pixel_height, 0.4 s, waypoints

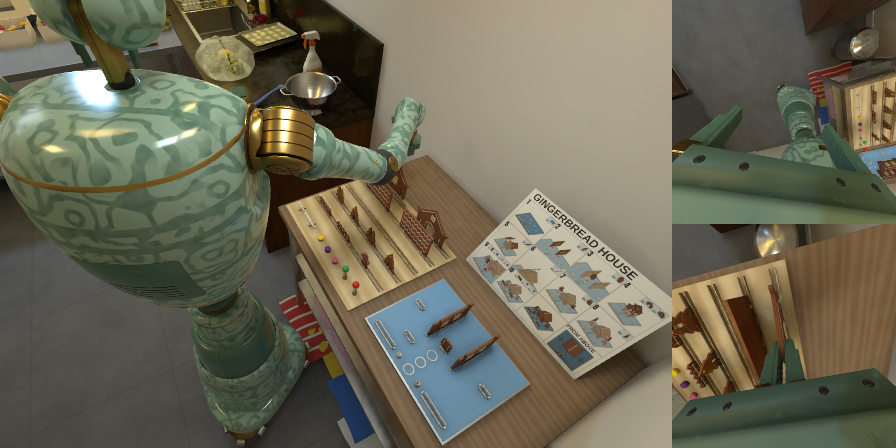R 243 796 923, 0 100 0, 88 0 47, 6. L -531 422 843, 0 100 0, 100 0 -3, 110. Base. Camera 942, 3 77 64, 100 -3 0

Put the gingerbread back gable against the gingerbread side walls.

R401154199500500500501 L111061520 B500500500
